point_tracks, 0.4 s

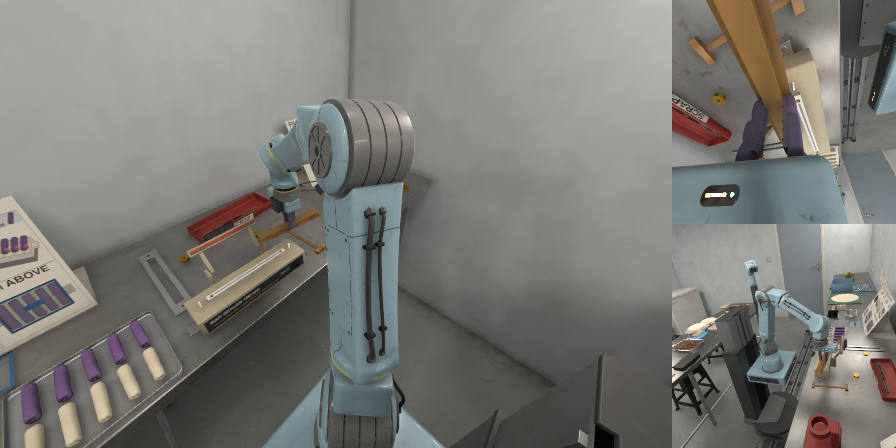R -125 -4 678, 0 78 63, 64 48 -60, 18. Base. Camera 550, 0 -78 -62
0: (284.7, 183.9, 0.603)
1: (286.8, 218.5, 0.690)
2: (294.1, 225.1, 0.667)
base: (0.000, 0.000, 0.000)

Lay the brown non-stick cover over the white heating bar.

0: (253.3, 206.5, 0.549)
1: (261.0, 243.2, 0.629)
2: (265.5, 246.9, 0.619)
